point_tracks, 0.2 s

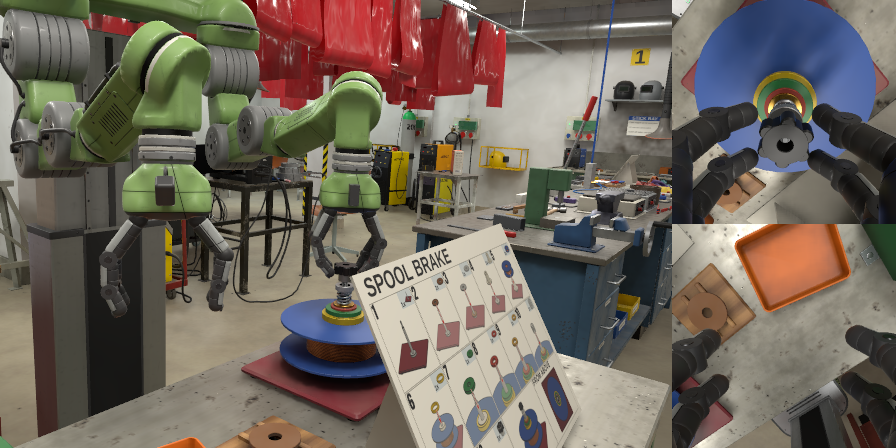R -187 82 613, -2 100 9, -96 1 -28, 84, tips 18 -50 147, 18 50 147, -18 50 147, -18 -50 147. L 15 66 868, -6 98 18, 99 3 13, 36, tips 18 26 147, 18 -26 146, -18 -26 147, -18 26 147. Base. Camera 1254, 5 -98 -18
0: (166.9, 189.0, 0.602)
1: (215.2, 294.7, 0.628)
2: (117.6, 298.7, 0.598)
3: (0.018, -0.050, 0.147)
4: (0.018, 0.050, 0.147)
5: (-0.018, 0.050, 0.147)
6: (-0.018, -0.050, 0.147)
10: (349.0, 189.5, 0.847)
11: (361.8, 265.3, 0.872)
12: (326.8, 264.5, 0.865)
13: (0.018, 0.026, 0.147)
14: (0.018, -0.026, 0.146)
15: (-0.018, -0.026, 0.147)
16: (-0.018, 0.026, 0.147)
base: (0.000, 0.000, 0.000)

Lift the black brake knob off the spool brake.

0: (166.9, 188.8, 0.602)
1: (215.3, 294.5, 0.628)
2: (117.5, 298.6, 0.598)
10: (348.4, 189.6, 0.848)
11: (359.1, 266.8, 0.862)
12: (329.8, 263.2, 0.875)
13: (0.018, 0.020, 0.147)
14: (0.018, -0.021, 0.146)
15: (-0.018, -0.020, 0.147)
16: (-0.018, 0.020, 0.147)
